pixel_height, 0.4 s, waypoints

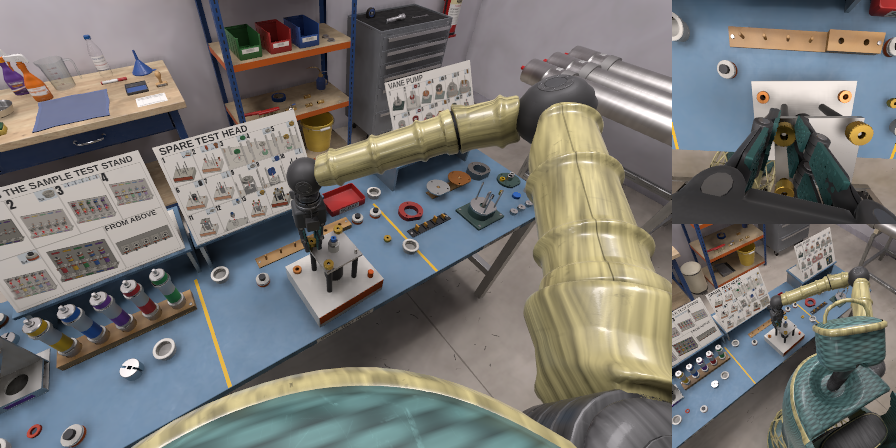R -69 686 556, 0 100 0, 96 0 28, 21. Head -16 48. Camera 894, 0 74 67, 100 0 0

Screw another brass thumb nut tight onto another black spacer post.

R311240208501597500492
